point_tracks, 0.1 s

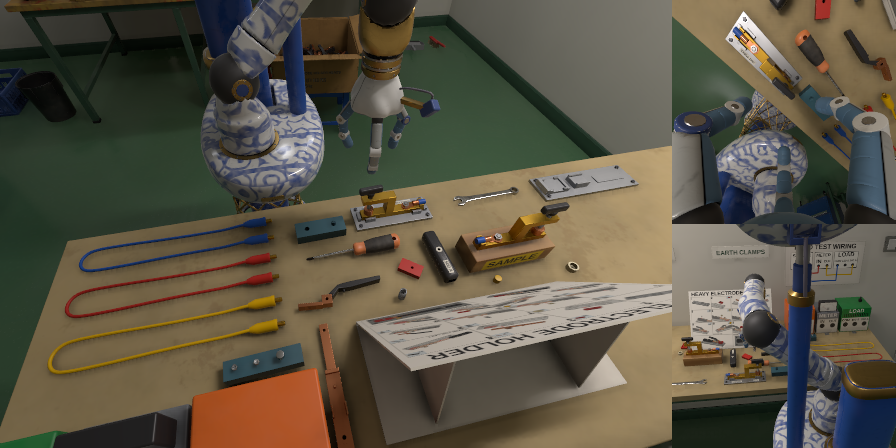R 66 -141 607, -1 63 78, -88 36 -31, 80, tips 0 -49 147, 42 24 147, -41 24 147. Base. Camera 583, 1 -62 -78
0: (377.2, 88.2, 0.513)
1: (391.9, 141.1, 0.622)
2: (347.1, 156.7, 0.591)
3: (0.000, -0.049, 0.147)
4: (0.042, 0.024, 0.147)
5: (-0.041, 0.024, 0.147)
base: (0.000, 0.000, 0.000)

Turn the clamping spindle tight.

done
